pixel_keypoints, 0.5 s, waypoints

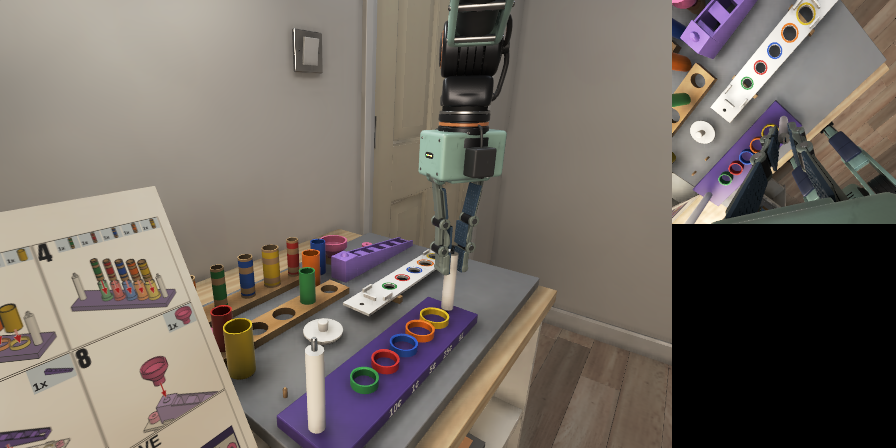R 170 49 553, 2 95 32, 95 -11 28, 17. Base. Camera 345, -1 -95 -32

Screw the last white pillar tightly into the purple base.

R620432500598556496629550501 B499500500
